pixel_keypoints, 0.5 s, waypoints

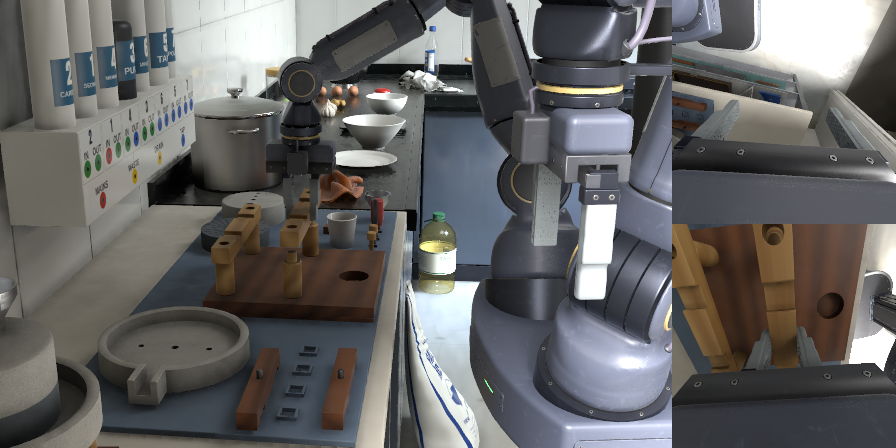R -58 -20 1450, 0 95 31, 99 4 -11, 29. L 182 24 679, 1 95 30, 4 30 -95, 110. Base. Camera 565, 0 -95 -30

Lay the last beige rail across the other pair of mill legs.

R464382502459485501470486503 L739319500 B500500500
